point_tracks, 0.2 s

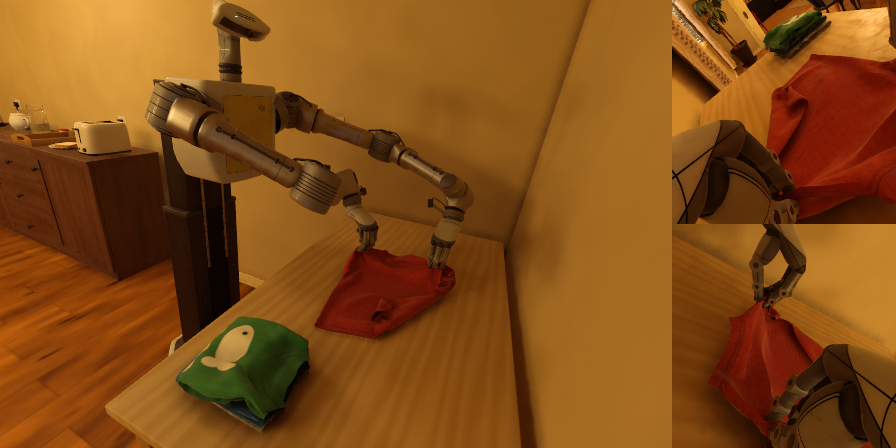R 97 78 1058, -7 92 38, 62 34 -70, 0, tips 18 49 131, 27 59 136, 6 58 134, -11 54 132. L 316 126 992, -8 92 39, 49 -30 82, 0, tips 19 -49 131, 24 -63 136, 6 -60 134, -11 -56 131. Base. Camera 1313, 8 -92 -39
0: (367.2, 213.3, 1.013)
1: (361.3, 244.7, 1.066)
2: (365.3, 247.0, 1.051)
3: (0.018, 0.049, 0.131)
4: (0.027, 0.059, 0.136)
5: (0.006, 0.058, 0.134)
6: (-0.011, 0.054, 0.132)
10: (441.1, 228.1, 0.945)
11: (433.8, 260.8, 1.000)
12: (432.4, 263.3, 0.984)
13: (0.019, -0.049, 0.131)
14: (0.024, -0.063, 0.136)
15: (0.006, -0.060, 0.134)
16: (-0.011, -0.056, 0.131)
base: (0.000, 0.000, 0.000)

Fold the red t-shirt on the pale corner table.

0: (367.4, 212.5, 1.011)
1: (361.4, 244.0, 1.064)
2: (365.4, 246.3, 1.050)
3: (0.020, 0.070, 0.120)
4: (0.022, 0.042, 0.128)
5: (0.006, 0.051, 0.131)
6: (-0.011, 0.055, 0.132)
10: (441.5, 227.0, 0.944)
11: (434.1, 259.9, 0.998)
12: (432.7, 262.4, 0.982)
13: (0.020, -0.069, 0.121)
14: (0.022, -0.044, 0.127)
15: (0.006, -0.054, 0.132)
16: (-0.012, -0.057, 0.131)
